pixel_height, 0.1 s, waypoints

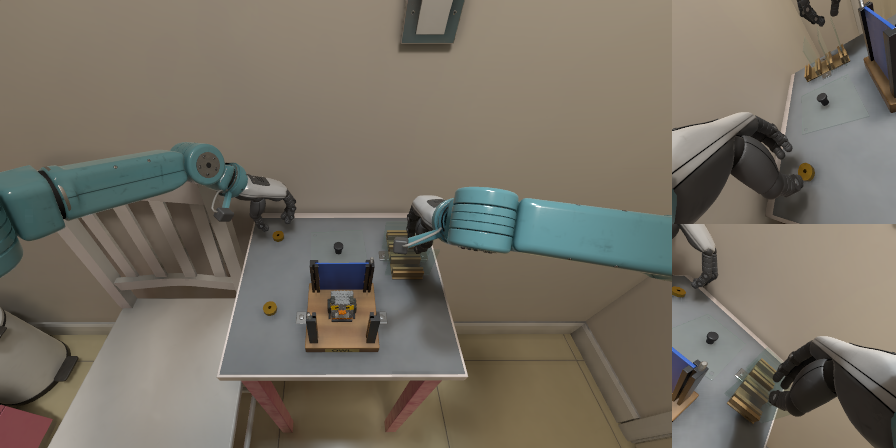R 151 441 354, 0 100 8, 0 -8 100, 12, tips 15 33 124, 23 60 125, 6 60 125. L -135 499 456, 0 100 0, -82 0 -58, 35, tips 15 -22 124, 24 -72 125, 7 -71 125. Base. Head 0 48. Camera 556, 0 74 67, 100 0 0

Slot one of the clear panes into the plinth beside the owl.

R415245104500500500501t500501500i500499500m500499500 L274220058500500501499t500500500i500501500m500500500 B500500500 E501500
